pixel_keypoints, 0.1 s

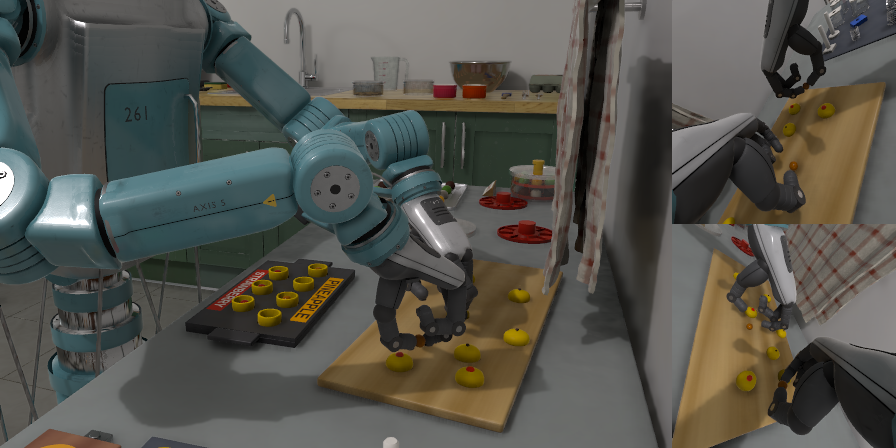R 89 131 631, 1 96 27, 93 -11 34, 2, tips 18 33 106, 19 56 108, 6 43 71. L 124 104 757, 0 96 28, -57 -23 79, 20, tips 17 -22 106, 17 -71 108, 7 -43 74. Base. Camera 346, -1 -96 -27

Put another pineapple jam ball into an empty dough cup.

R542505559533665558547661556t499500499i500499500m500500501 L608485498592617500618635495t499500500i500500500m500500500
